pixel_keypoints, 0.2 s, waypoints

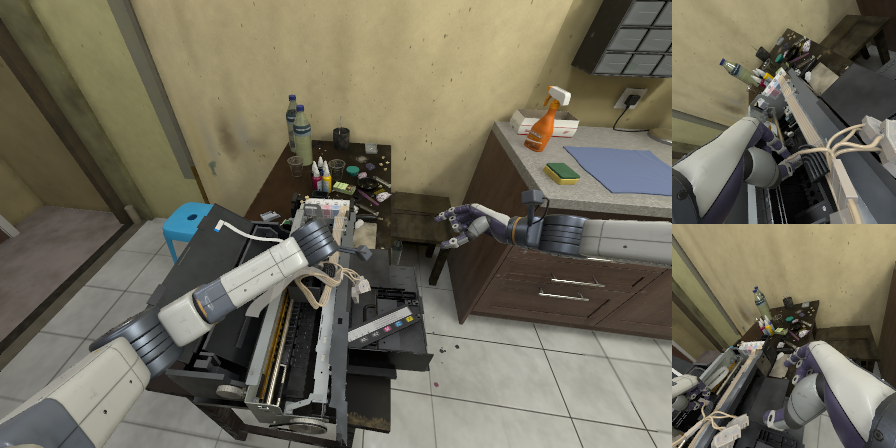R 251 16 649, -82 37 44, 10 -67 74, 50, tips 15 3 124, 15 91 126, 6 44 74, -10 40 66, -21 39 59. L -56 97 722, -21 69 70, -8 70 -71, 0, tips 15 -37 124, 16 -58 126, 7 -45 63, -10 -43 56, -22 -42 51. Base. Camera 1451, 0 -74 -68

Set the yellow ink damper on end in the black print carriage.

R660479499608522504603495496t500500500m500500500r500501500l500500500 L485512511477563506478550514t501491497i501510497m500500500r500500500l501500501 B500500500
